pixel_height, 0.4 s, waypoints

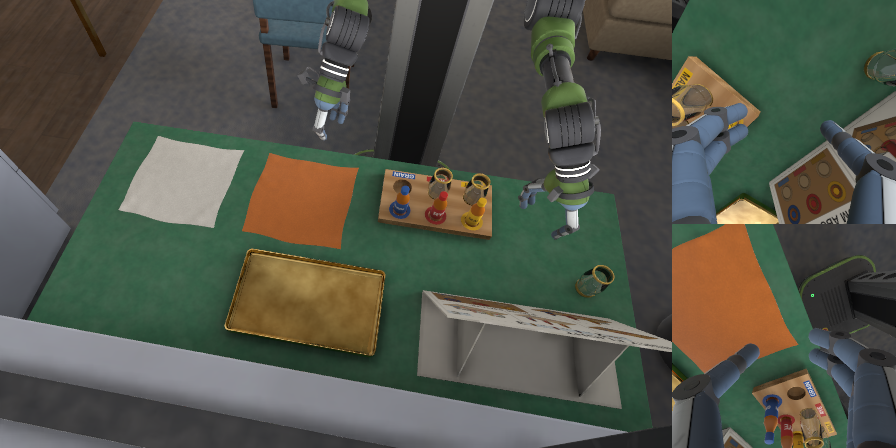R 4 828 757, 1 100 0, 49 -1 87, 50, tips 0 -34 145, 12 33 146, -12 33 147. L 470 835 508, -1 100 2, 50 2 -87, 74, tips 0 46 146, 12 -44 146, -12 -44 146. Base. Camera 979, 2 86 50, 100 -2 0

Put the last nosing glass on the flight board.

R329125151500500500499t500500500i500500500m500501500 L612267119500499499500t500500500i500500500m500500500 B500500500
